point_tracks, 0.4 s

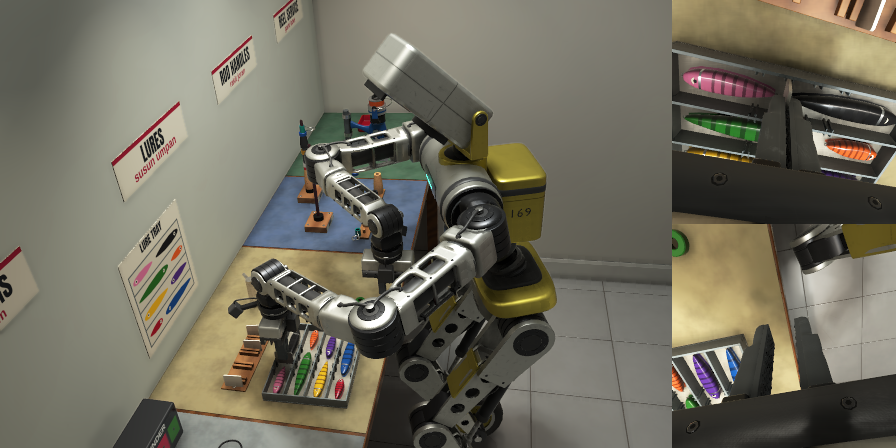R 124 168 1468, 10 83 54, 98 2 -22, 19. L -116 283 1414, 9 84 53, 20 -54 82, 1. Base. Camera 1033, -10 -84 -54
0: (386.6, 254.2, 1.402)
1: (381.1, 296.3, 1.472)
2: (398.0, 297.1, 1.463)
10: (274.7, 309.7, 1.350)
11: (283.5, 348.4, 1.422)
12: (281.0, 355.2, 1.405)
base: (0.000, 0.000, 0.000)

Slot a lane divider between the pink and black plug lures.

0: (386.1, 254.4, 1.402)
1: (380.7, 296.5, 1.472)
2: (397.6, 297.3, 1.463)
10: (275.6, 315.7, 1.358)
11: (284.5, 353.9, 1.431)
12: (282.0, 360.4, 1.414)
